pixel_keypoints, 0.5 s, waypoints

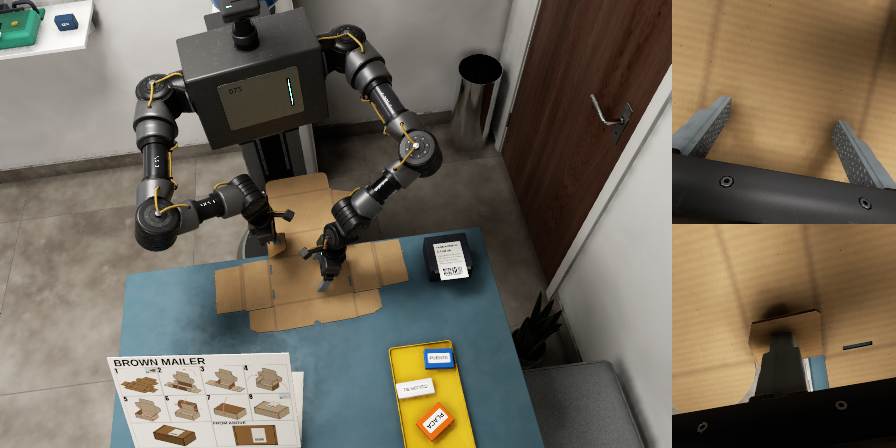R -179 48 1699, 24 50 83, 16 83 -54, 0. L -49 140 1661, -31 56 77, -15 -83 54, 96. Base. Camera 1489, -7 -53 -84

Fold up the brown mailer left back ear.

R437495510446520511447533508 L494541506480546507485601505 B500500500
